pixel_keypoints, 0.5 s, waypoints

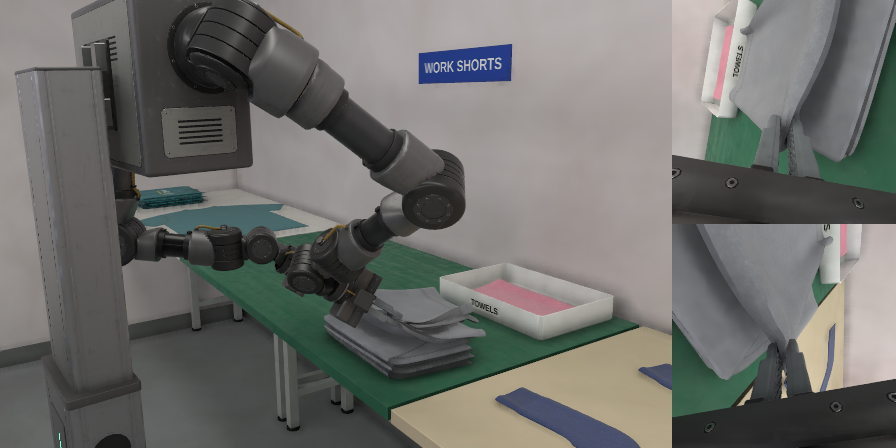R 116 188 1254, 80 50 33, 49 -87 11, 7. L 8 152 1434, 83 50 25, -49 86 -12, 10. Base. Camera 566, -3 -98 -21

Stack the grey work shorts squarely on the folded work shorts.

R504619499549665500554651499 L454579500495621500501608500 B500500500
